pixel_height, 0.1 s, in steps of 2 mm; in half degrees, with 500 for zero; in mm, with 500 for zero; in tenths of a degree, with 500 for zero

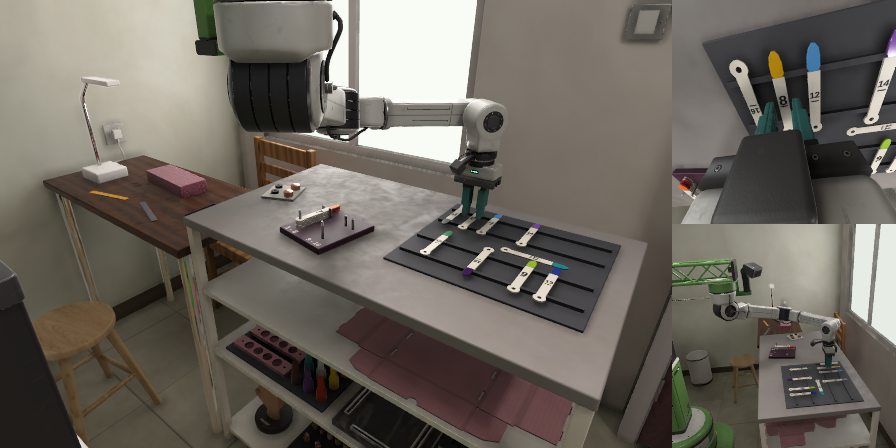R 327 433 954, 0 100 0, 78 0 -63, 24. Base. Camera 1321, -1 44 90, 100 1 0

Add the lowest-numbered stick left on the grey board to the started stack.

R472214439 B500500500
